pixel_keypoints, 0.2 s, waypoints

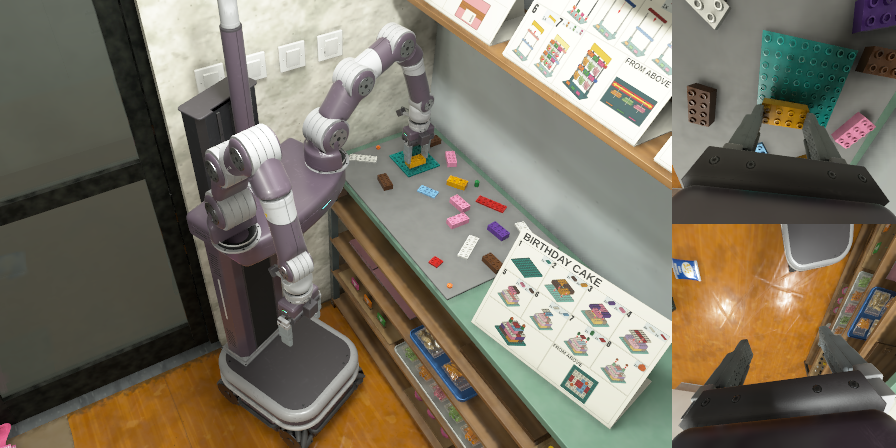R -85 248 1551, 1 71 70, 61 -56 56, 94. L 270 -229 2142, 2 71 71, 89 -33 31, 56. Base. Camera 2231, -2 -71 -70

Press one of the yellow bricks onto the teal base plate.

R462604500449673500479628500 L581355501587394501570402502 B500500500
